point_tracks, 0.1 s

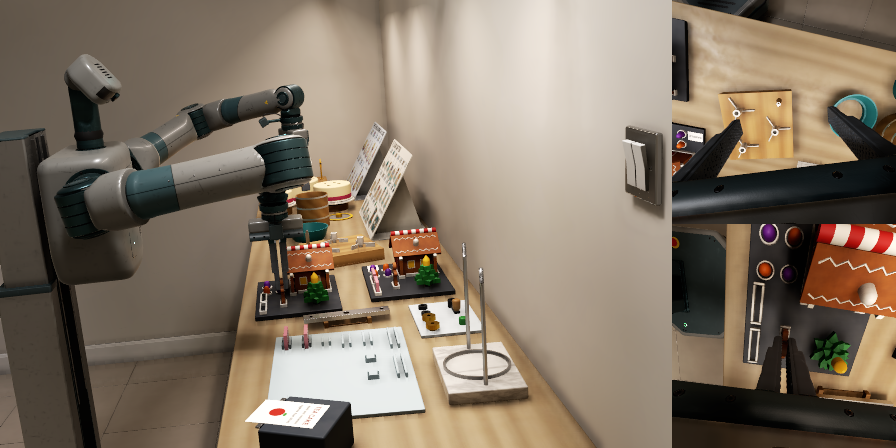R -133 147 1920, 8 97 22, 99 -10 5, 7. L -116 -121 2360, 8 97 23, -40 -18 90, 128. Base. Camera 643, -8 -97 -23
0: (275.9, 235.5, 1.894)
1: (275.3, 283.5, 1.919)
2: (286.4, 282.3, 1.921)
10: (292.7, 143.1, 2.332)
11: (288.0, 179.5, 2.426)
12: (305.3, 186.0, 2.293)
base: (0.000, 0.000, 0.000)

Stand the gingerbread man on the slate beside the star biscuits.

0: (275.9, 236.8, 1.895)
1: (275.4, 284.7, 1.921)
2: (286.4, 283.6, 1.922)
base: (0.000, 0.000, 0.001)
